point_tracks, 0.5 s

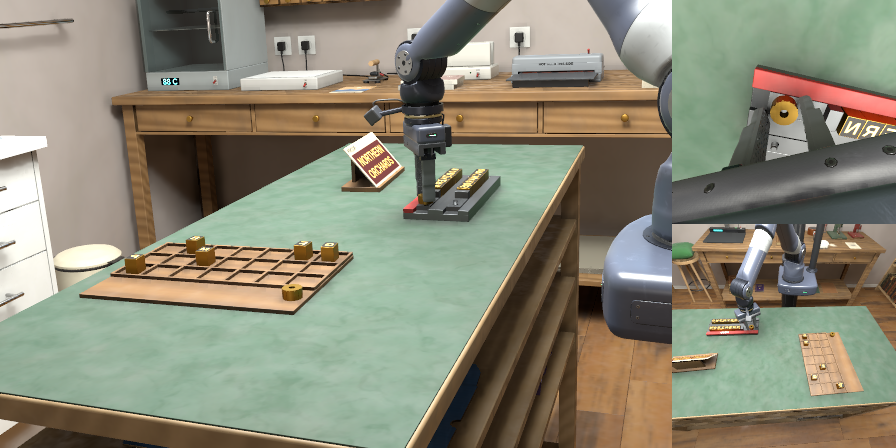R 155 -55 1456, 6 96 26, -14 -25 96, 33. Base. Camera 1243, -6 -96 -26
0: (422.2, 121.7, 1.425)
1: (428.7, 194.2, 1.431)
2: (421.1, 187.7, 1.482)
base: (0.000, 0.000, 0.000)

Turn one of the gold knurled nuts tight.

0: (422.5, 121.8, 1.426)
1: (440.2, 191.3, 1.448)
2: (409.9, 190.9, 1.465)
